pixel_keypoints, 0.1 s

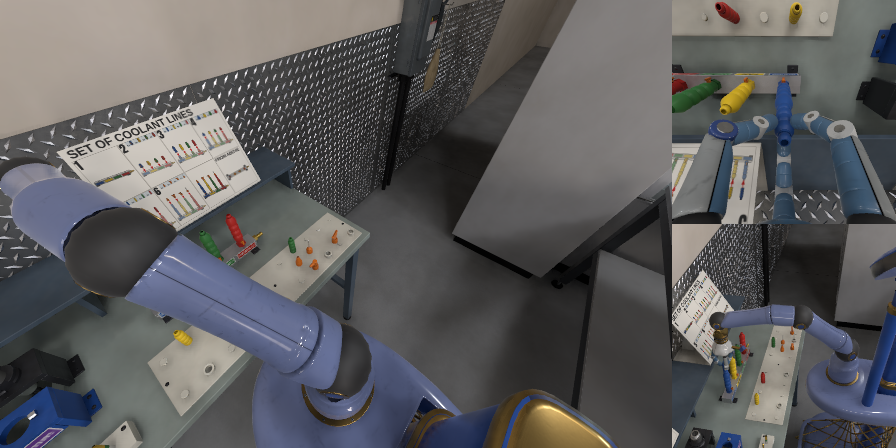R -508 95 595, -2 67 74, -94 25 -25, 20, tips 0 -17 144, 15 8 145, -17 10 145. Base. Camera 729, 0 -67 -74

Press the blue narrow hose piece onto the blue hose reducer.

R255510503301553504280562501t500499500i501501500m499501500 B500500500
